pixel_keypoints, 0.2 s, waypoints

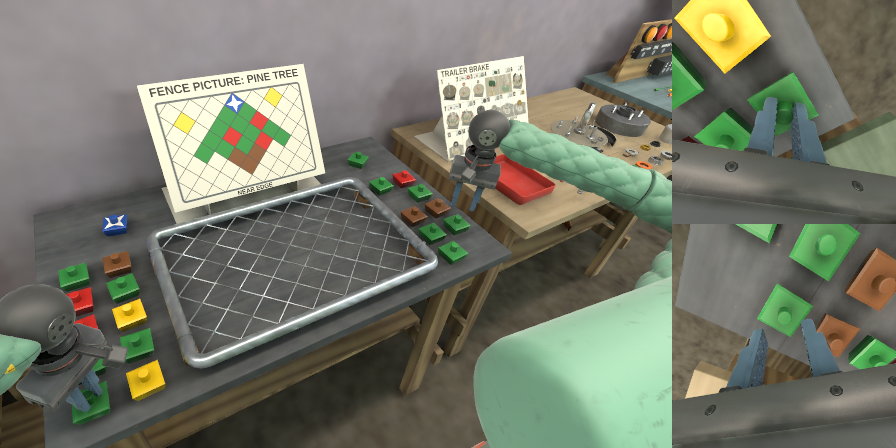R 330 -54 1053, -7 76 65, -95 -25 20, 36. L -403 280 662, -7 76 65, -28 61 -74, 16. Base. Camera 710, 7 -76 -65

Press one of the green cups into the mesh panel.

R639409500637472500615464500 L219680473243752485253735468 B500500500
